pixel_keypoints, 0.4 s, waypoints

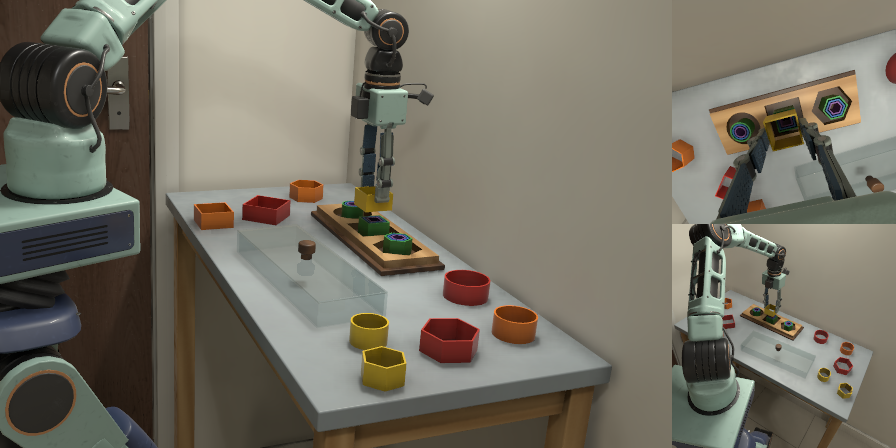R 71 -69 1540, -5 95 32, 38 31 -87, 52. Base. Camera 522, 6 -95 -31

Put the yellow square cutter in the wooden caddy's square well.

R543356500532445498547460501 B500500500
